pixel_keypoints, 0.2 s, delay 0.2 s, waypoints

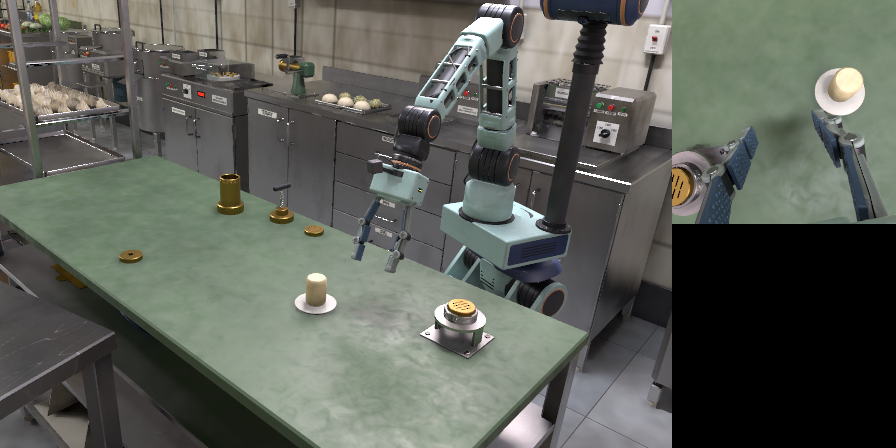R 79 65 1179, -32 95 1, -79 -27 55, 69. Base. Camera 644, 4 -92 -39

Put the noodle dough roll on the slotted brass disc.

R519457529515549531483528535 B500500500
